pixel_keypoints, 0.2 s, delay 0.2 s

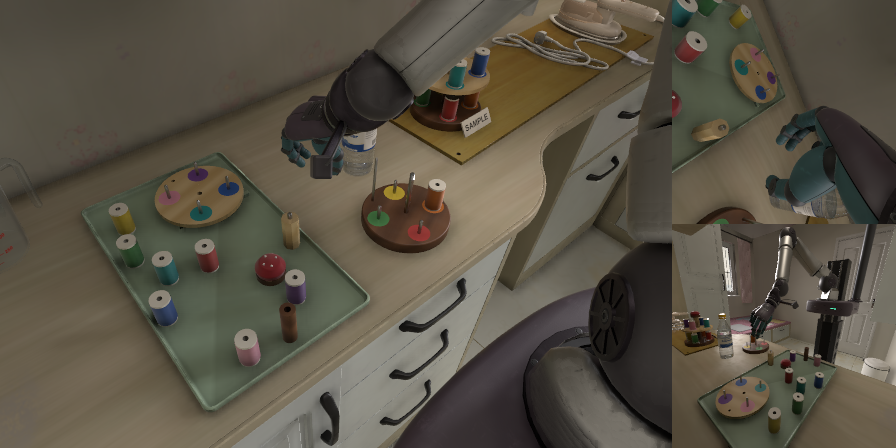R -28 -95 746, 14 42 90, -87 -37 31, 40, tips 15 20 124, 24 75 125, 6 74 125, -10 40 66, -21 39 59. Base. Camera 613, 2 -69 -72

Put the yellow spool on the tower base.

R394327507433429486409397503t500499500i500501501m500501500r500500500l500500501 B500500500
